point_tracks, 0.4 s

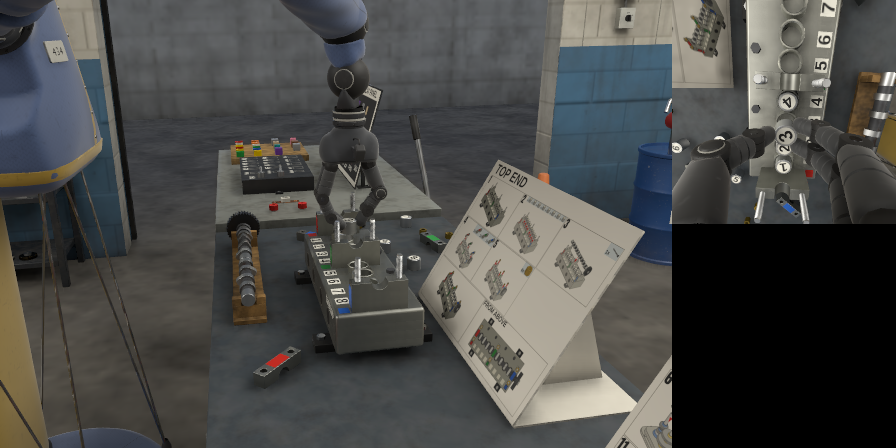R 27 -13 1171, 2 95 31, -99 7 -15, 19, tips 0 -22 176, 15 20 178, -15 19 178. Base. Camera 513, -2 -95 -31
0: (348.2, 155.2, 1.133)
1: (358.7, 215.6, 1.174)
2: (338.7, 217.0, 1.168)
3: (0.000, -0.022, 0.176)
4: (0.015, 0.020, 0.178)
5: (-0.015, 0.019, 0.178)
base: (0.000, 0.000, 0.000)

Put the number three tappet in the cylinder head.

0: (348.1, 159.7, 1.135)
1: (355.2, 220.0, 1.175)
2: (342.7, 220.9, 1.171)
3: (0.000, -0.013, 0.173)
4: (0.015, 0.013, 0.175)
5: (-0.015, 0.012, 0.176)
